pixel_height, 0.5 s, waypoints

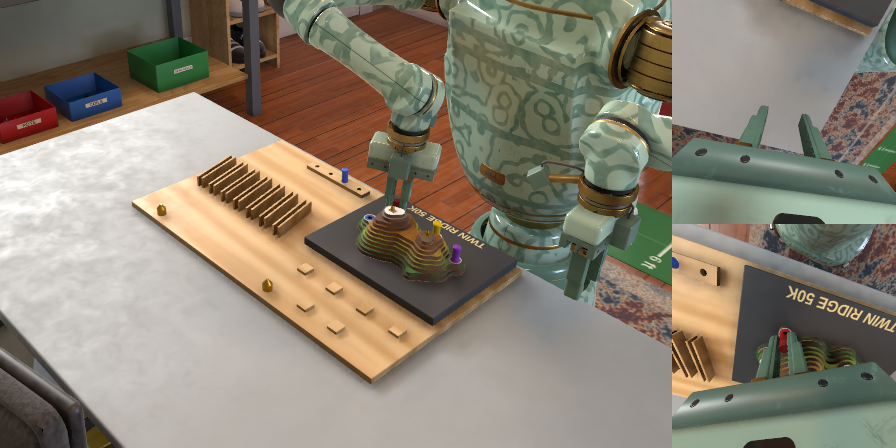R 122 690 1080, -6 100 1, 96 6 -27, 12. L 345 611 785, 0 100 0, 66 0 75, 44. Base. Camera 755, 2 56 83, 100 -3 0

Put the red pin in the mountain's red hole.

R395209056500500502489 L582279144 B500500500
